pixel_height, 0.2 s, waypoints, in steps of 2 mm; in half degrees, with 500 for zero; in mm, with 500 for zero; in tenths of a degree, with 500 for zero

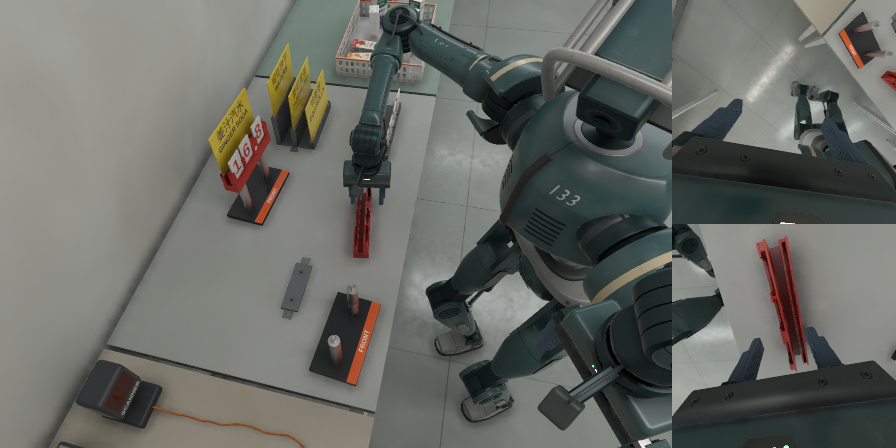R 19 895 699, -1 100 1, -100 -1 9, 60. L 226 514 121, 0 100 0, -26 0 97, 110. Base. Camera 1822, -6 82 57, 100 7 0

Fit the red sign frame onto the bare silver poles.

R362201463 L576395654 B500500500
